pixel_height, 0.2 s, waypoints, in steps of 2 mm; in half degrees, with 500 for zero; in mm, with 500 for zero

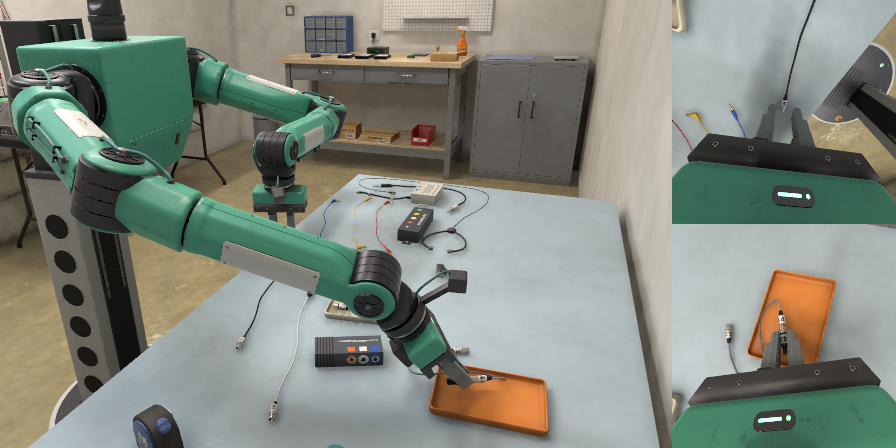R 174 513 638, 63 77 6, 11 0 -99, 10. L -126 494 1096, 1 100 7, -100 1 9, 24. Camera 1349, -1 39 92, 100 2 0

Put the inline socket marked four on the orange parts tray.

R460376416500501500490 L283237428
